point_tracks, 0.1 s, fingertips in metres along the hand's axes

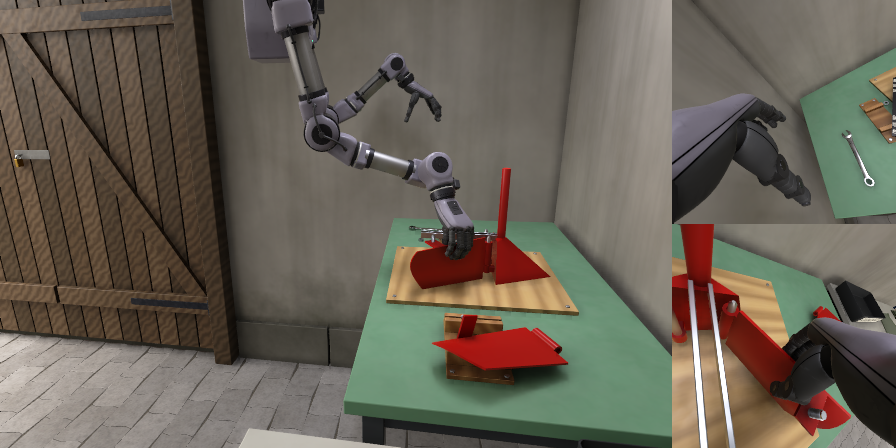R 309 71 1184, -10 92 38, 54 37 -75, 27, tips 15 26 125, 22 68 126, 5 68 125, -13 68 121, -33 69 109. L 321 -391 1674, 3 96 29, -100 3 -1, 96, tips 15 12 123, 26 -105 124, 5 -106 125, -16 -106 122, -40 -102 103. Base. Camera 516, -3 -96 -29
0: (462.1, 207.4, 1.138)
1: (446.0, 246.2, 1.202)
2: (459.1, 253.7, 1.166)
3 thumb: (0.015, 0.026, 0.125)
4 index: (0.022, 0.068, 0.126)
5 middle: (0.005, 0.068, 0.125)
6 ring: (-0.013, 0.068, 0.121)
7 little: (-0.033, 0.069, 0.109)
10: (422.2, 83.9, 1.639)
11: (405.8, 118.2, 1.674)
12: (436.9, 117.2, 1.675)
13 thumb: (0.015, 0.012, 0.123)
14 index: (0.026, -0.105, 0.124)
15 middle: (0.005, -0.106, 0.125)
16 ring: (-0.016, -0.106, 0.122)
17 little: (-0.040, -0.102, 0.103)
base: (0.000, 0.000, 0.000)

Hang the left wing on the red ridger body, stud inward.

0: (462.5, 204.8, 1.135)
1: (446.3, 243.8, 1.199)
2: (459.6, 251.4, 1.163)
4 index: (0.023, 0.068, 0.126)
6 ring: (-0.013, 0.069, 0.122)
7 little: (-0.033, 0.068, 0.109)
10: (422.2, 83.9, 1.639)
11: (406.2, 118.2, 1.674)
12: (436.5, 117.2, 1.675)
13 thumb: (0.015, 0.006, 0.124)
14 index: (0.025, -0.099, 0.125)
15 middle: (0.005, -0.100, 0.125)
16 ring: (-0.015, -0.100, 0.122)
17 little: (-0.039, -0.098, 0.105)
